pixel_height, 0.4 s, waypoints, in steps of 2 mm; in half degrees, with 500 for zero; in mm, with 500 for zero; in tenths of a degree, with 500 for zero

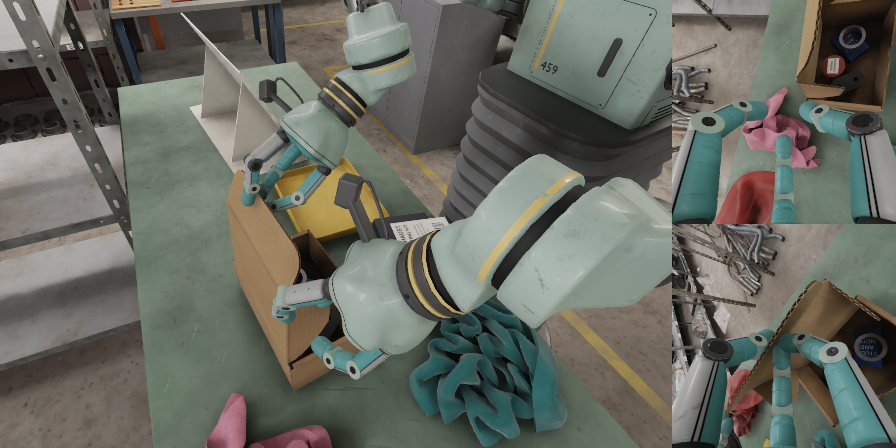R -91 344 387, -64 66 -39, 57 75 34, 2, tips 0 -17 147, 5 0 145, -5 0 145. L -13 341 208, -56 79 26, 44 1 90, 36, tips 0 26 147, 23 -13 147, -23 -13 147. Base. Camera 1460, 2 71 71, 100 -3 0

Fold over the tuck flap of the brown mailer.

R268216540494500511502t500518492i481493488m519492487 L312318559500500500499t500500500i500500501m500500500 B500500500
